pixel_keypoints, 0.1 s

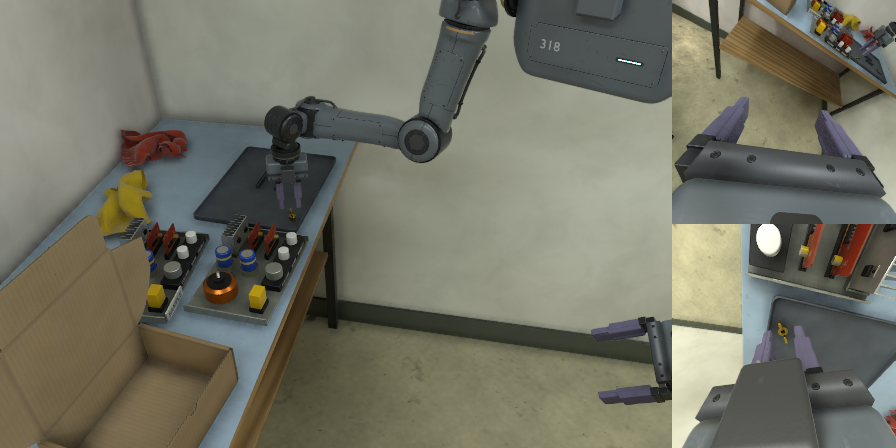R -114 -55 1506, 2 82 57, -99 9 -9, 30. L 422 221 962, -79 27 56, 13 -80 58, 94. Base. Camera 921, -4 -80 -60

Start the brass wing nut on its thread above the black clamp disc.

R450404507463464510444469507 L849691500 B500500500
